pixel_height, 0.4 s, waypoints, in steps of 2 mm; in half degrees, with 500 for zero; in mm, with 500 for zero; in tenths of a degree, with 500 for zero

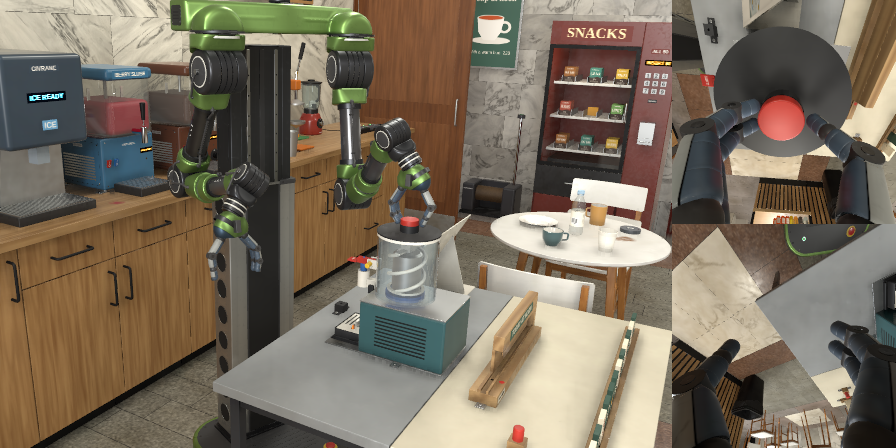R -242 593 1542, 11 98 -14, 81 -1 58, 100, tips 0 -59 145, 12 58 147, -12 58 146. L 216 482 1666, -1 100 2, 87 2 -50, 51, tips 0 34 145, 12 -34 146, -12 -34 146. Base. Camera 1623, 1 29 96, 100 -3 0

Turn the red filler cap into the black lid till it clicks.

R234269516500500500501t500499500i500500500m500501500 L414208585500500500501t500501500i500500500m500500500 B500500500
